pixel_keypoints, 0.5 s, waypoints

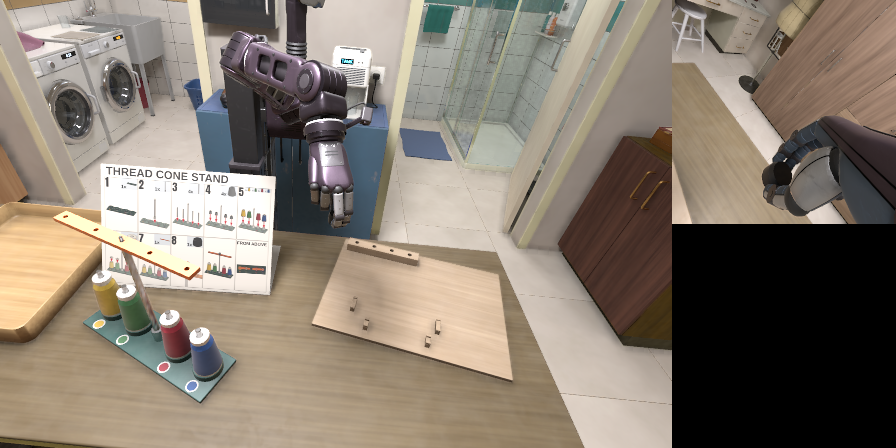R 1 -15 569, -6 80 60, 22 60 -77, 20, tips 13 24 104, 20 56 105, 5 56 105, -9 35 47, -18 35 42. Base. Camera 1516, 7 -79 -61

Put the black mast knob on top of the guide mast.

R512395497504489488507502509t501515495i499494498m500493497r500500500l500500500 B460487435
